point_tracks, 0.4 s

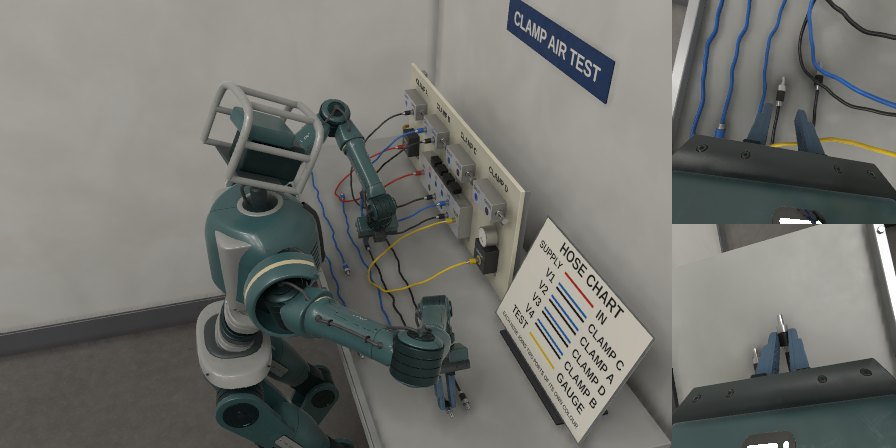R 243 391 1474, 13 99 10, -97 15 -17, 14. L 107 43 1960, -7 42 90, 98 -15 15, 32. Base. Camera 1228, -4 -82 -58
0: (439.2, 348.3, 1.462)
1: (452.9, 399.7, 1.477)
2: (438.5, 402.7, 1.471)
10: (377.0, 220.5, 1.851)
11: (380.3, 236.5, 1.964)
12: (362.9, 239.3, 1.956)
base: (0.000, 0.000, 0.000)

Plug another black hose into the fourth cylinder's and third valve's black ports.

0: (439.3, 348.2, 1.462)
1: (450.1, 400.2, 1.476)
2: (441.4, 402.0, 1.472)
10: (373.8, 223.8, 1.881)
11: (376.8, 239.5, 1.994)
12: (360.6, 242.1, 1.986)
